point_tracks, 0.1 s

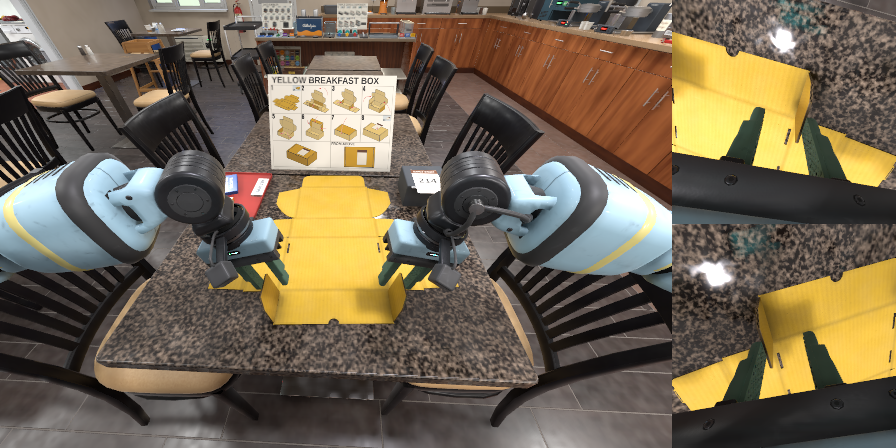R 109 100 435, -26 69 68, -96 -18 -20, 40. L -118 99 435, 27 70 67, -96 20 18, 40. Base. Head 0 44. Camera 1222, 0 -72 -69
0: (431.5, 234.7, 0.354)
1: (410.9, 280.8, 0.441)
2: (380.2, 276.3, 0.429)
10: (232.7, 233.7, 0.355)
11: (254.1, 281.0, 0.440)
12: (284.8, 275.6, 0.430)
base: (0.000, 0.000, 0.000)
head: (0.000, 0.767)

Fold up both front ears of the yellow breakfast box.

0: (424.4, 241.7, 0.365)
1: (396.3, 285.4, 0.450)
2: (367.9, 278.6, 0.432)
10: (239.7, 240.3, 0.366)
11: (268.5, 285.1, 0.450)
12: (296.9, 277.3, 0.434)
